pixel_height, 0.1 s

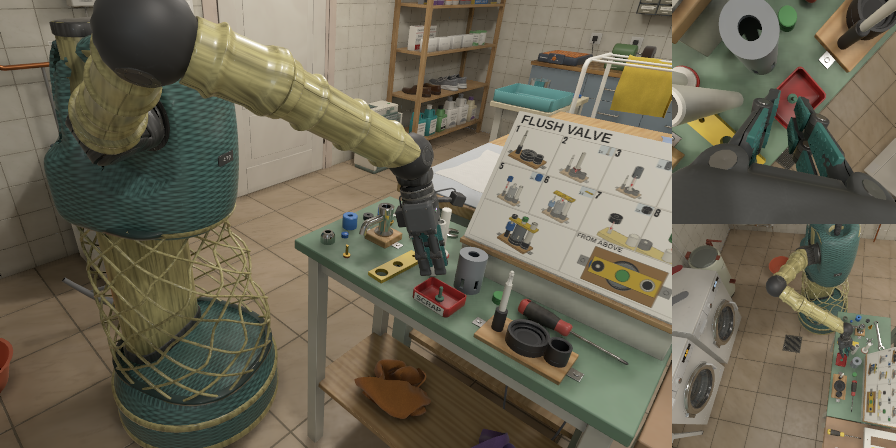R 216 506 764, 30 95 -10, -31 0 -95, 22. Camera 587, 2 48 88, 100 -3 0

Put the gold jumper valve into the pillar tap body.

R408246092499510500500
